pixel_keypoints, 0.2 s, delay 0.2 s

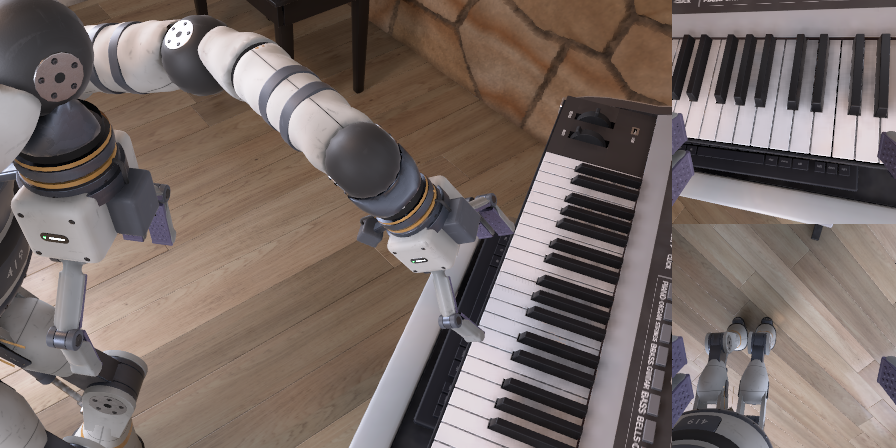R -173 60 569, 1 68 73, -17 72 -67, 120. L 167 65 778, 62 54 57, -27 83 -48, 120. Camera 848, 0 -68 -73

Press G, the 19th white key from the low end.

R247452500 L579462477627640479651474481
